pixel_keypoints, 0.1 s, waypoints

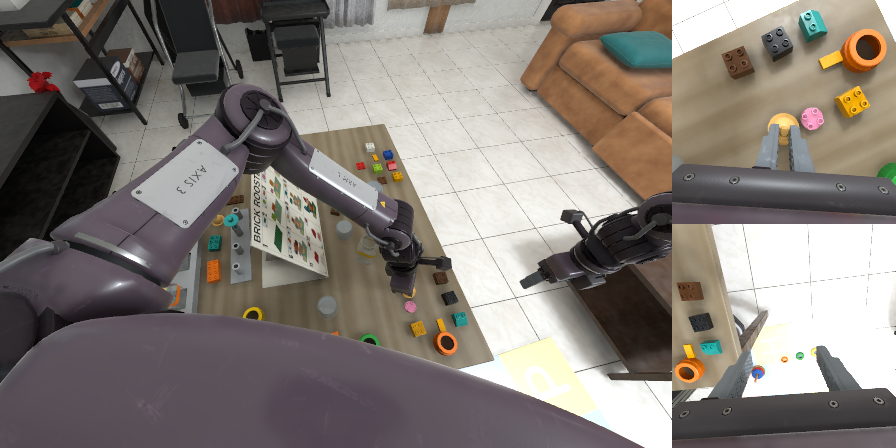R 483 131 586, 0 51 86, 99 -15 9, 74. L 199 167 677, 32 58 75, -33 81 -49, 11. Base. Head 14 57. Camera 717, 0 -52 -86

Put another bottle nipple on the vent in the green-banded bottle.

R712590496656619496692609497 L570533350576572381575560378 B500500500 E499500
